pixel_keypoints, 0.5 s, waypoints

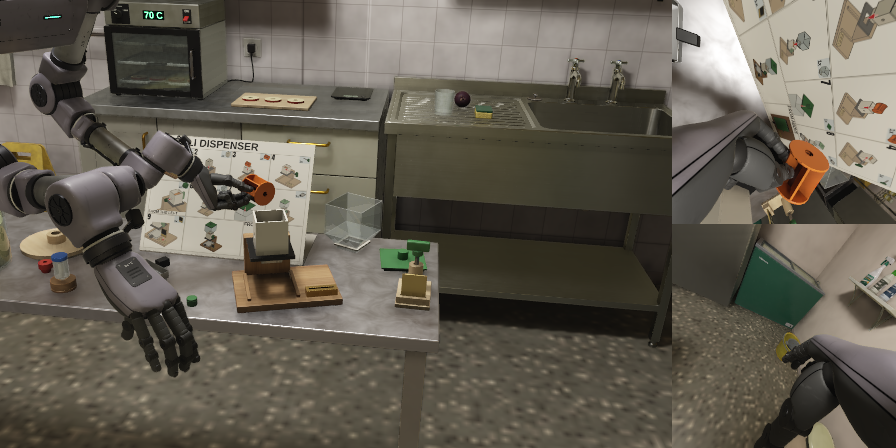R -250 169 942, -3 92 39, 85 22 -47, 96, tips 15 -12 123, 26 105 124, 5 106 125, -16 106 122, -40 102 103. L -212 -78 1607, 97 2 26, 16 -85 -51, 0, tips 15 -42 124, 21 -54 125, 5 -53 125, -12 -43 56, -28 -40 51. Base. Camera 756, 3 -92 -39

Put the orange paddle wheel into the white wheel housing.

R315564500 L374415456423422479423434473t505466481i498520490m500517489r500500500l500500500 B500500500
